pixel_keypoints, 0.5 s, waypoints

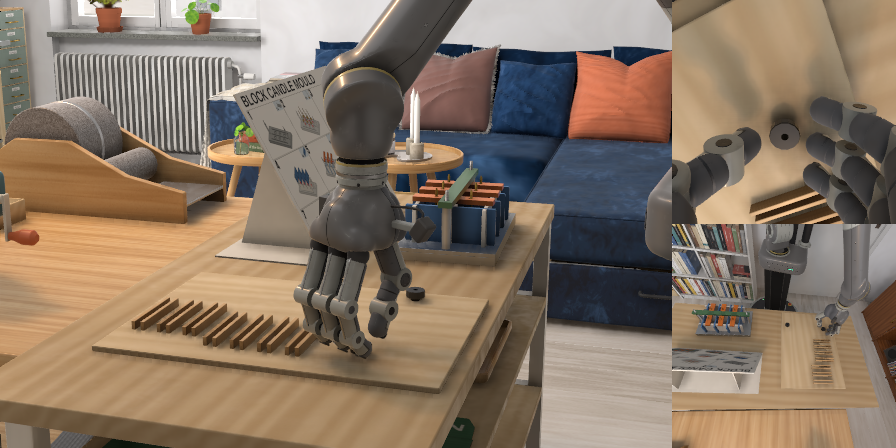R 30 123 1256, 0 97 26, -71 18 -68, 35, tips 0 -31 175, 30 28 178, 0 28 178, -30 28 178. Camera 1264, -1 -97 -26

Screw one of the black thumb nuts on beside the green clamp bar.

R524523503538658501509674504t500503500i500496500m500496500r500496500
